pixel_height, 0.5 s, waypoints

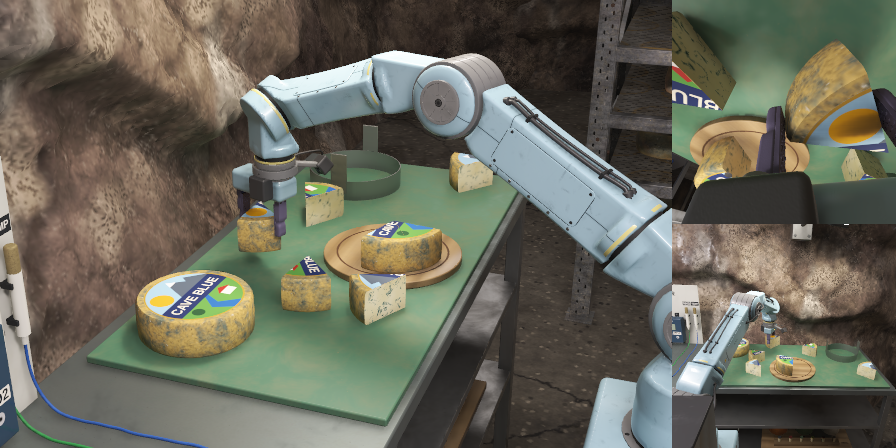R -98 636 1428, 0 100 -1, -76 1 64, 65. Camera 733, 0 40 91, 100 1 0

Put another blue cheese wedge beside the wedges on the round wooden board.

R330204136500599500491
